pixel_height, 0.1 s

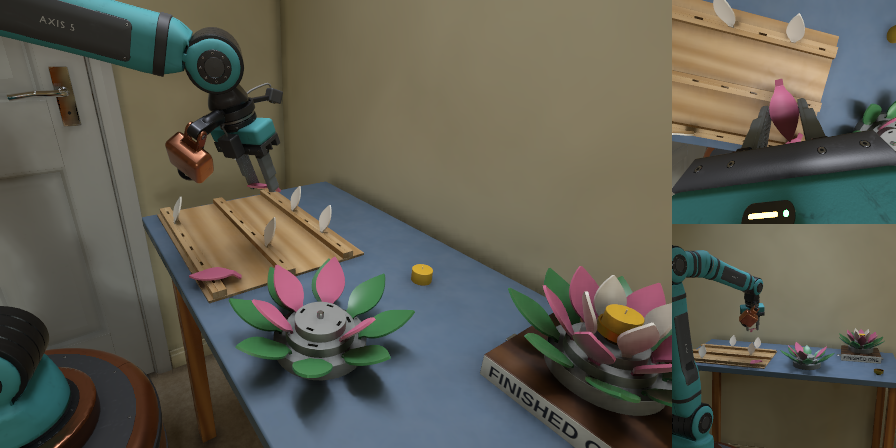R -131 250 707, 24 95 21, 84 -9 -53, 38. Camera 406, 1 42 91, 100 -2 0

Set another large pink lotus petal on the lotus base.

R269197157480491508498
